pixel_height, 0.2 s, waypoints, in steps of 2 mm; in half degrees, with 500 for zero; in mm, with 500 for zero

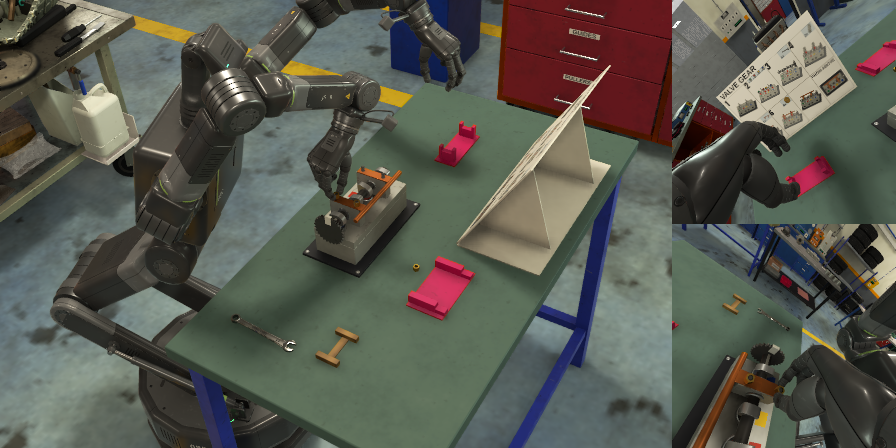R -82 1129 1364, 0 100 0, -68 0 -73, 1, tips 14 35 124, 16 58 124, 6 45 63, -10 43 56, -22 42 51. L 165 1057 1664, 0 100 0, -82 0 58, 46, tips 14 -16 125, 24 -76 125, 6 -77 125, -10 -40 66, -21 -39 59. Camera 2119, -5 67 74, 100 7 0

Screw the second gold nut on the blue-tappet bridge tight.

R335191496500477500501t500499500i500501500m500500500r500500500l501499501 L438080531500500500501t500500499i500500500m500500500r500500499l500500500
